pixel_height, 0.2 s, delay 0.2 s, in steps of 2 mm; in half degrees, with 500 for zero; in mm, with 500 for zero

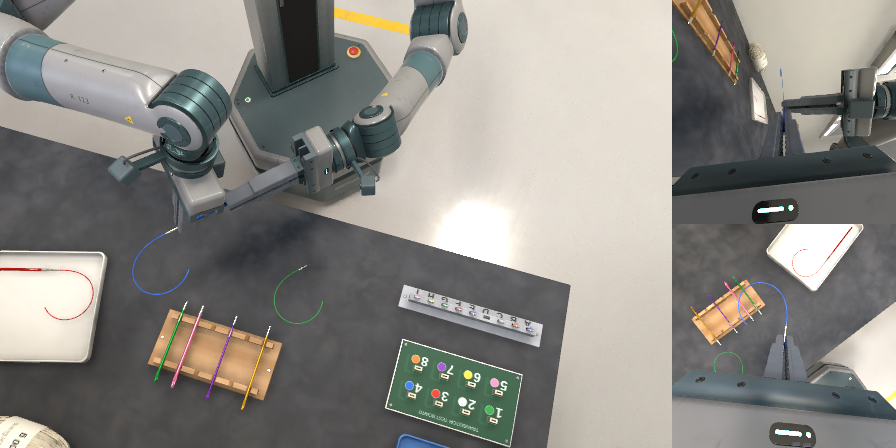R -232 758 290, -27 95 -15, -48 0 88, 5. L -161 768 328, -88 0 -48, 0 -100 0, 5. Camera 1775, 0 94 35, 100 0 0

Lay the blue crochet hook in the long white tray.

R184220508500500500495 L233199504500500500523
